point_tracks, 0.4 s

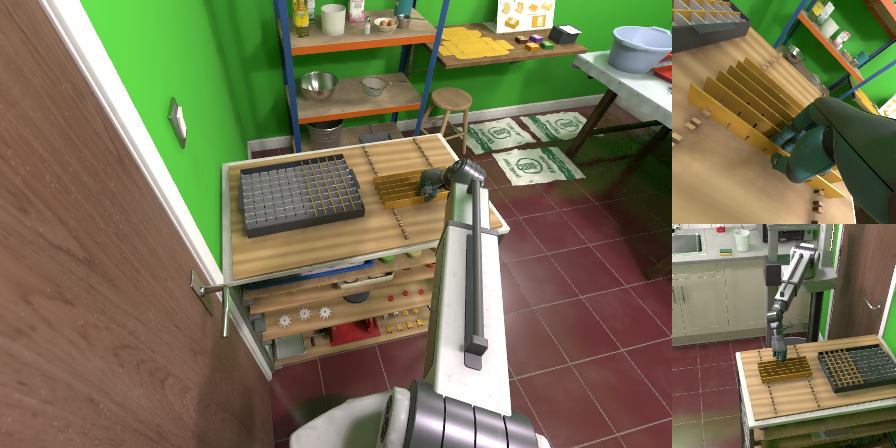R 287 -91 1045, -2 59 81, -24 -79 57, 8, tips 15 36 122, 24 59 122, 6 59 123, -9 32 78, -18 32 70. Base. Head -10 50. Camera 1673, 0 -64 -77
0: (433.8, 167.7, 0.948)
1: (425.8, 198.0, 1.037)
2: (422.3, 191.5, 1.053)
3: (0.015, 0.036, 0.122)
4: (0.024, 0.059, 0.122)
5: (0.006, 0.059, 0.123)
6: (-0.009, 0.032, 0.078)
7: (-0.018, 0.032, 0.070)
base: (0.000, 0.000, 0.000)
head: (-0.170, 0.878)

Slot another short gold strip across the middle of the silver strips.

0: (433.8, 167.7, 0.948)
1: (425.3, 197.1, 1.039)
2: (422.8, 192.5, 1.051)
3: (0.015, 0.042, 0.122)
4: (0.024, 0.052, 0.121)
5: (0.006, 0.051, 0.123)
7: (-0.017, 0.032, 0.070)
